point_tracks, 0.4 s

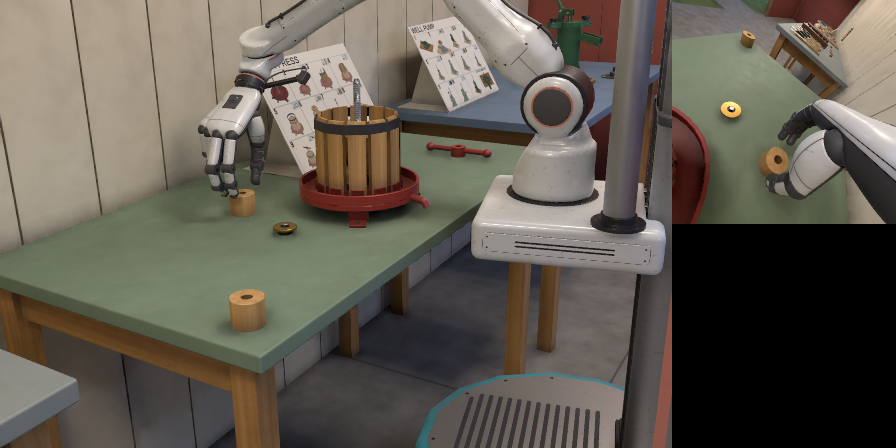R -196 -88 1638, 4 94 34, -51 31 -80, 69, tips 21 21 177, 33 112 178, 9 112 178, -14 57 94, -30 55 84. Base. Camera 1302, -3 -94 -34
0: (236.3, 124.5, 1.597)
1: (253.9, 175.3, 1.674)
2: (228.1, 186.8, 1.602)
3: (0.021, 0.021, 0.177)
4: (0.033, 0.112, 0.178)
5: (0.009, 0.112, 0.178)
6: (-0.014, 0.057, 0.094)
7: (-0.030, 0.055, 0.084)
base: (0.000, 0.000, 0.000)

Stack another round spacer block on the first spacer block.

0: (235.8, 128.6, 1.602)
1: (253.1, 179.1, 1.679)
2: (227.3, 190.7, 1.606)
